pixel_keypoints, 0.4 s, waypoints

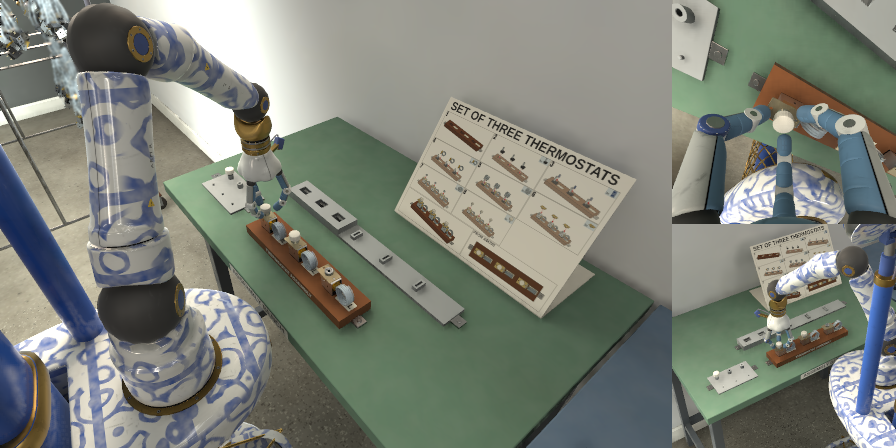R -161 -41 1016, 2 77 64, 61 50 -61, 34, tips 0 -25 147, 21 12 146, -22 13 147. Base. Camera 1559, -2 -76 -65

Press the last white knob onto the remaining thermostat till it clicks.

R414378510415438511428456507t500500500i501501500m500500500
